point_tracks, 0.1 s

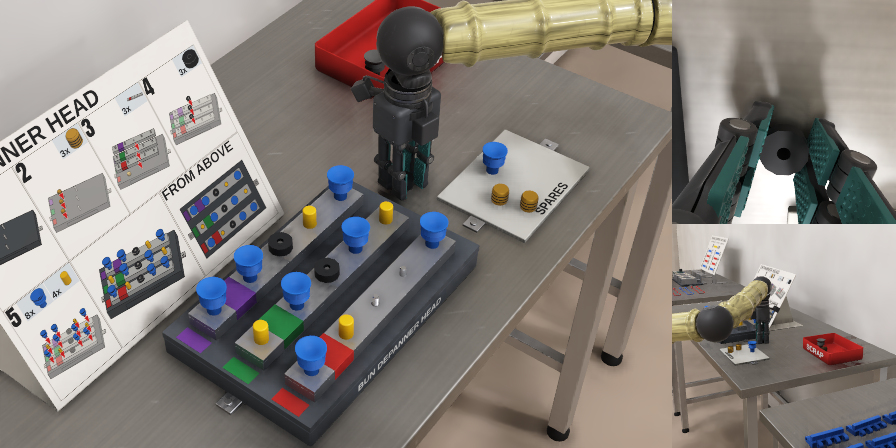R 97 -70 1495, 1 71 70, 77 -45 45, 28. Base. Camera 1871, 0 -71 -70
0: (405.7, 108.5, 1.411)
1: (389.8, 181.7, 1.485)
2: (414.5, 167.5, 1.506)
base: (0.000, 0.000, 0.000)

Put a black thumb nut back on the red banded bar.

0: (406.2, 91.6, 1.391)
1: (392.9, 165.0, 1.467)
2: (412.3, 154.1, 1.483)
